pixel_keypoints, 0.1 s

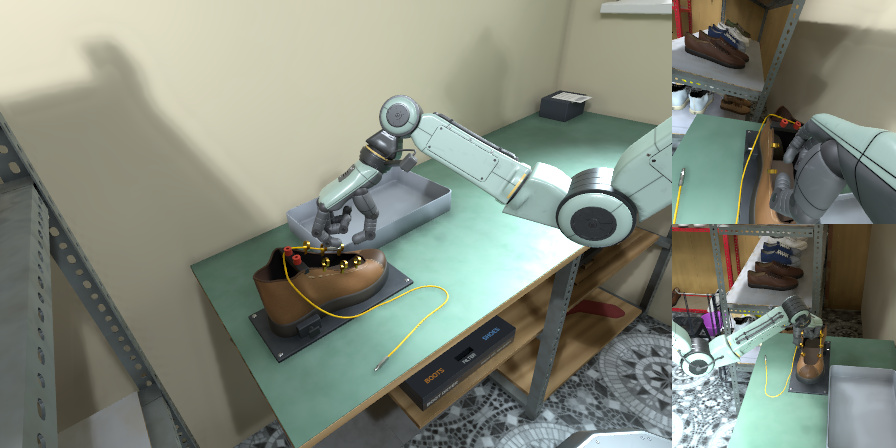R 23 42 791, 11 92 39, -99 12 0, 8, tips 22 37 128, 23 76 131, 8 53 89, -13 49 79. Base. Camera 622, -13 -83 -55

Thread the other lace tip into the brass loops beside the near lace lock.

R504448489519532494504536489t500500500i500500500m500500500r500500500
